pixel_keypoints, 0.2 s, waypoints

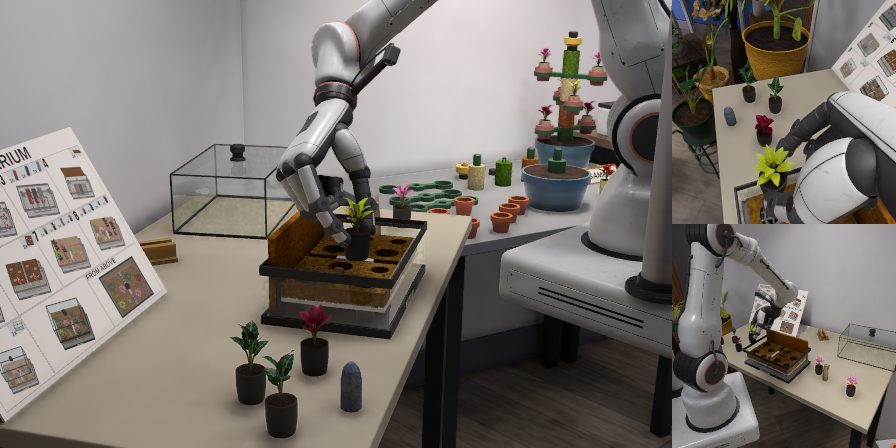R 22 5 1235, 40 92 -3, -77 31 -56, 11, tips 21 41 177, 33 93 180, 8 52 100, -13 48 93, -28 49 85. Base. Camera 526, 0 -95 -30

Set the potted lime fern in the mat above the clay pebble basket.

R495401519530513511518519518t501505499i499495499m500499500r500500499l502500501 B500500500
